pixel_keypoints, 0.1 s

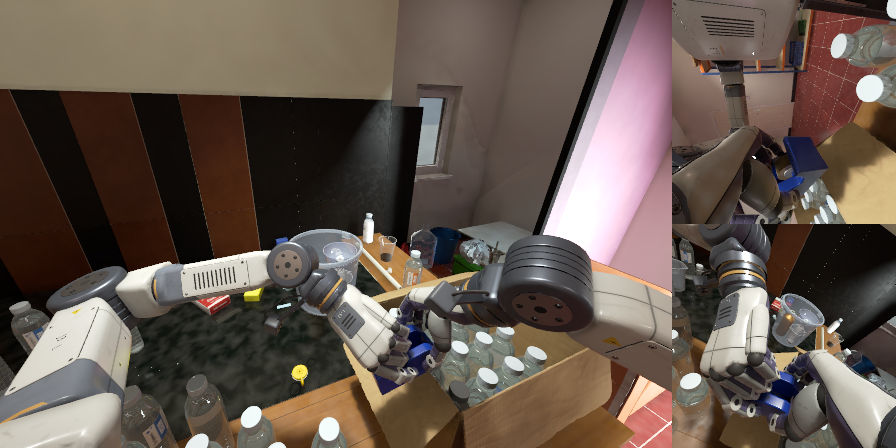R 130 197 399, -15 93 35, -31 -38 87, 46, tips 15 16 124, 21 77 125, 4 78 125, -13 78 122, -28 74 109. L 102 208 393, 73 49 47, -31 -38 87, 30, tips 14 -16 124, 15 -76 125, 6 -45 63, -10 -43 56, -22 -42 51. Base. Camera 680, 0 -92 -39

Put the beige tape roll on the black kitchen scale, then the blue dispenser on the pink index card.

R600587500589701516570662485t502531492i500483497m500491498r500495499l500500500 L509662498556680483568707517t502467491i505532490m500500500r500501500l501501501 B499500502
